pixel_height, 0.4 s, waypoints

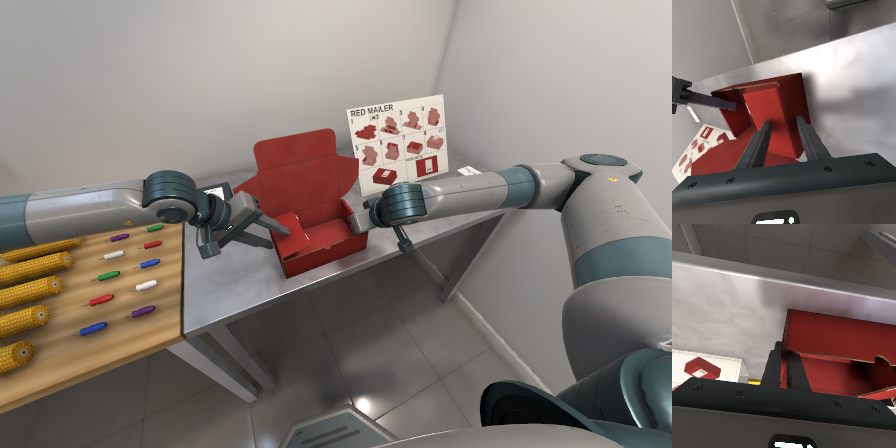R 62 485 486, -26 79 56, -90 1 -43, 9. L -154 444 403, 45 80 38, -78 57 -25, 48. Base. Camera 532, 0 70 72, 100 0 0

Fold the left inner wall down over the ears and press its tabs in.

R356226047500500500497 L279239082501493531497 B500500500
